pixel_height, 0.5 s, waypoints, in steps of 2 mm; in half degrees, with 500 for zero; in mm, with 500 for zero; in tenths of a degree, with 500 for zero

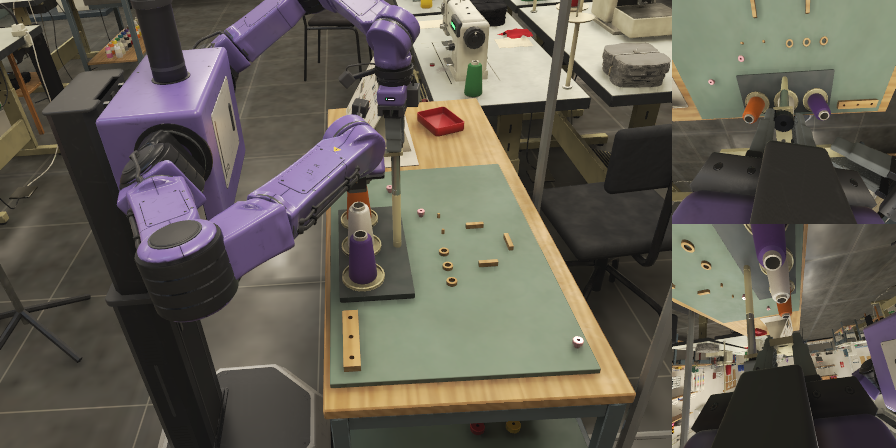R -3 524 907, 0 67 74, -100 2 -1, 26. L 77 505 1001, 0 100 0, -24 0 -97, 28. Base. Camera 1589, -4 57 82, 100 8 0

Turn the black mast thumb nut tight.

R355175533500500500474 L395140542500446500515 B500500500
